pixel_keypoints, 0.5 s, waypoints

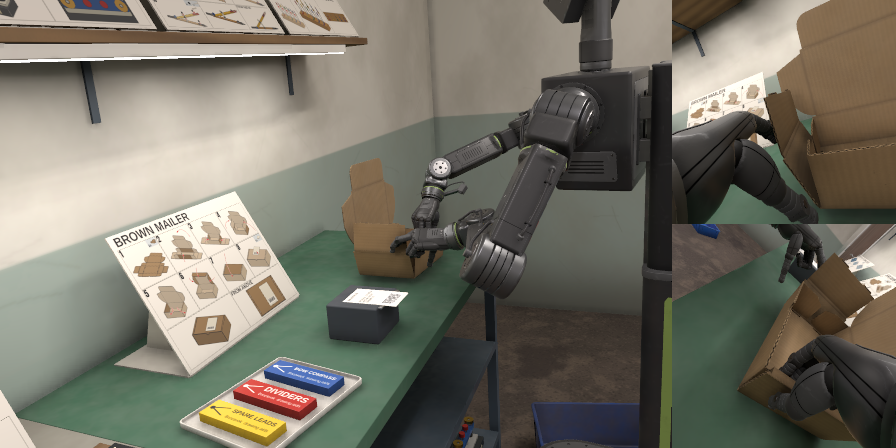R 265 45 1700, 9 97 24, -57 25 -79, 4, tips 11 26 105, 18 42 102, 4 44 101, -9 37 45, -19 35 43. L 185 76 1468, -36 66 66, 91 41 9, 81, tips 12 9 104, 19 -90 104, 5 -88 105, -8 -33 55, -18 -33 50. Base. Camera 517, -9 -97 -24

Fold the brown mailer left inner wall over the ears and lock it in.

R590466502595528499593529503t506537481i499493497m501493496r500500502l501500500 L605495528581550515564531514t502462500i500520504m500518500r500499497l501500497 B500500500
